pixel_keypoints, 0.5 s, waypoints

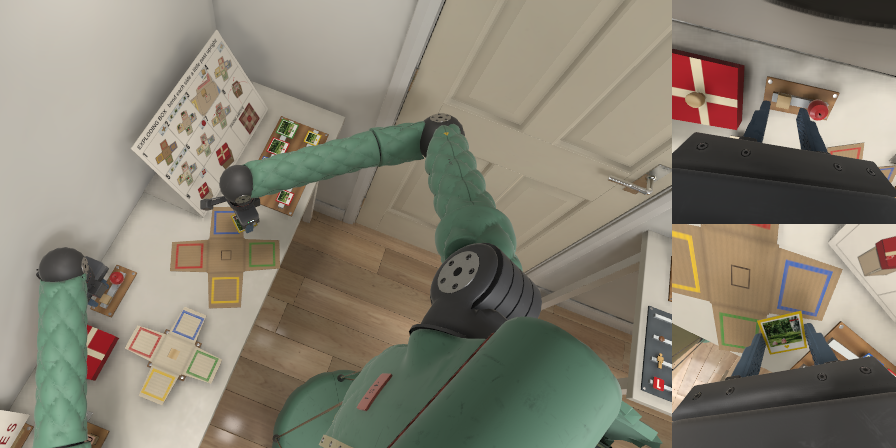R -250 -13 1286, -12 38 92, -48 -83 28, 55. L -587 173 1166, -12 39 91, 35 -84 41, 38. Base. Camera 2076, 12 -38 -92

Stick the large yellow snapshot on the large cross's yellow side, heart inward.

R388543453405571465380559449 L245582500 B500500500
